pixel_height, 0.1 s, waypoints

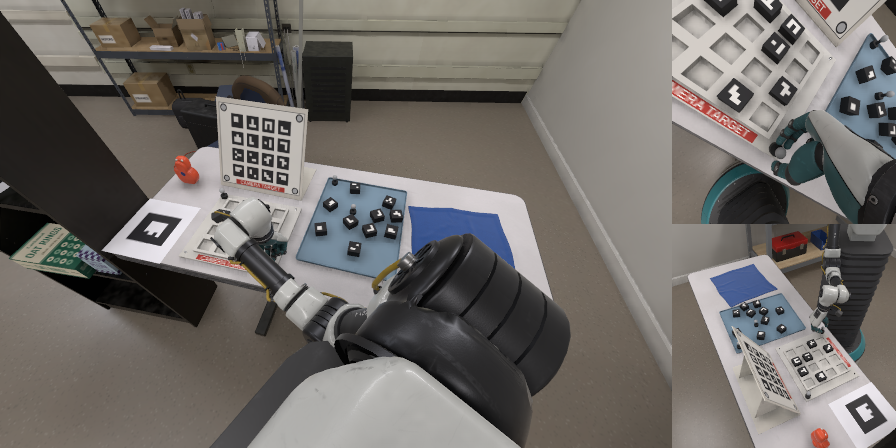R -202 681 392, -10 88 -46, 20 47 86, 25, tips 15 27 125, 23 67 125, 7 67 125, -10 40 65, -22 40 59. Base. Head -50 51. Camera 732, 0 78 62, 100 0 0

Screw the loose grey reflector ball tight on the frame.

R265263052499394501501t500500500i500500500r500500500l500499501 B500500500 E497501
